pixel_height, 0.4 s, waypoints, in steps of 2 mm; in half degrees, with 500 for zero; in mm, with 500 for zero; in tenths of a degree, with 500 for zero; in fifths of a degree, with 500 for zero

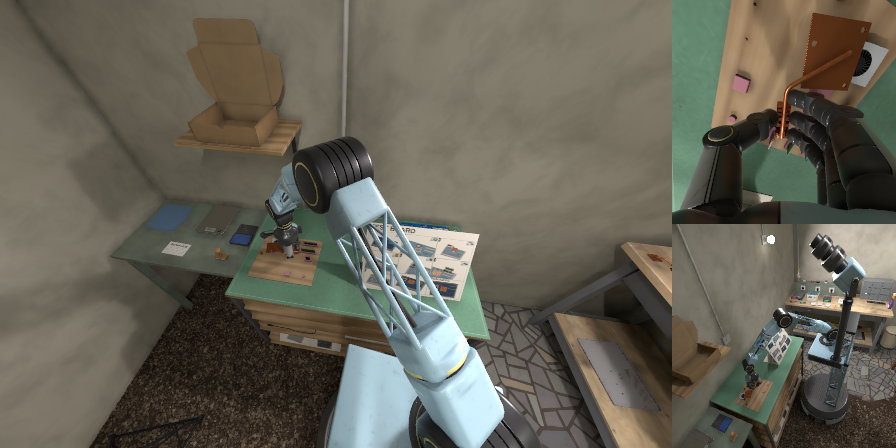R -207 845 596, 0 100 -1, -19 1 98, 13, tips 0 -19 175, 30 12 178, 0 17 177, -30 15 178. Base. Head 15 48. Camera 1741, 0 74 67, 100 0 0

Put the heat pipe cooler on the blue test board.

R303234457500447501487t500517493i500491497m500491498r500490496 B500500500
